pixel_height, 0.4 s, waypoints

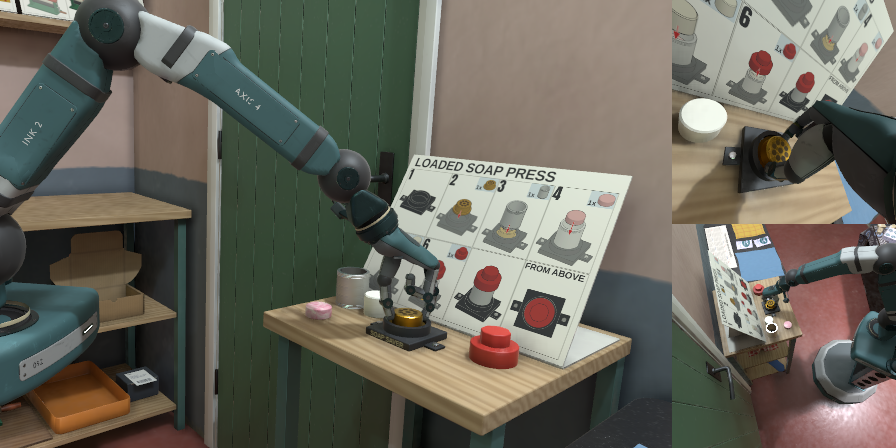R 126 284 864, 0 100 0, 99 0 14, 24, tips 15 19 124, 14 73 125, 6 45 63. Camera 324, 1 17 98, 100 -5 0

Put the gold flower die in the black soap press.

R407311039500500500513t500488500i500513500m500500502
